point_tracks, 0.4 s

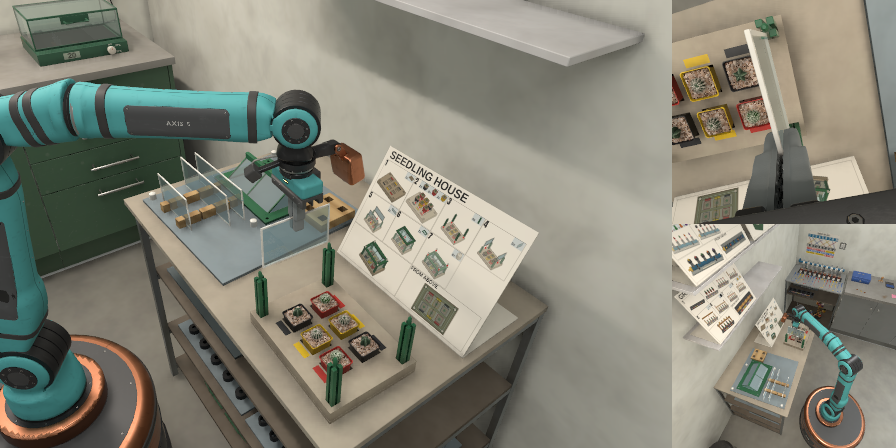R -78 -2 1045, -4 80 60, -58 -50 64, 2. Base. Camera 865, 4 -80 -60
0: (295.7, 170.1, 0.973)
1: (298.8, 224.9, 1.038)
2: (292.8, 219.3, 1.052)
base: (0.000, 0.000, 0.000)

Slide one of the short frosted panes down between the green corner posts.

0: (295.4, 174.3, 0.979)
1: (298.5, 228.3, 1.044)
2: (293.1, 223.3, 1.057)
